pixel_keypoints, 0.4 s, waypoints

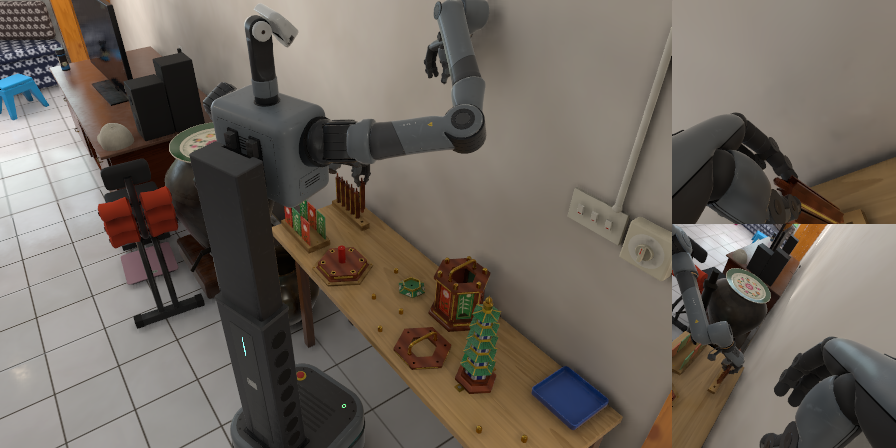R 297 -430 1565, 5 80 59, -44 -52 74, 38, tips 17 20 123, 26 74 125, 6 74 124, -13 40 67. L 99 -165 2118, 5 80 59, -68 46 -57, 2, tips 16 -33 123, 25 -59 124, 6 -44 64, -13 -42 57. Base. Camera 1345, -4 -80 -59

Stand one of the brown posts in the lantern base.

R603215500608283498594272502t500500500i500500500m500499500r500500500 L528382472527424475530423471t504485495i499513495m500500500r500500500 B500500500
